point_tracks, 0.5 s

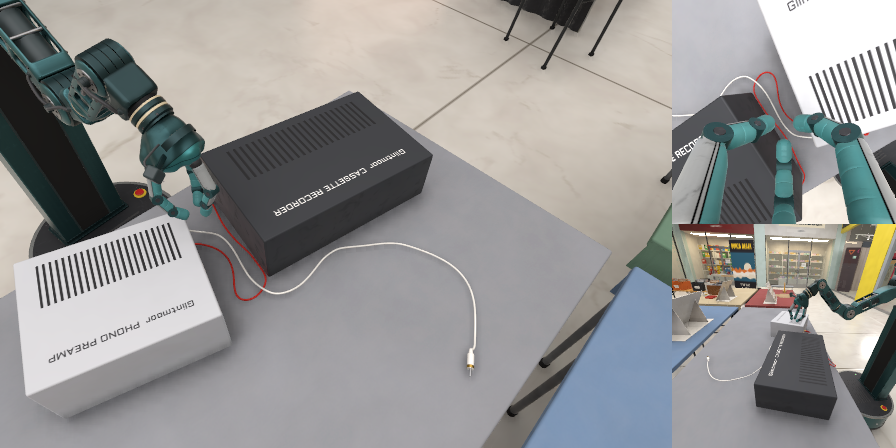R -240 -31 741, 11 77 62, -89 -20 42, 25, tips 0 -21 152, 18 10 153, -18 10 153. Base. Camera 1563, 6 -61 -79
0: (169.2, 142.4, 0.666)
1: (204.0, 207.5, 0.731)
2: (184.3, 202.6, 0.750)
3: (0.000, -0.021, 0.152)
4: (0.018, 0.010, 0.153)
5: (-0.018, 0.010, 0.153)
base: (0.000, 0.000, 0.000)

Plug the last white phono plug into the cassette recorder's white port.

0: (170.2, 143.4, 0.666)
1: (204.7, 208.3, 0.732)
2: (185.1, 203.4, 0.750)
base: (0.132, 0.002, 0.033)
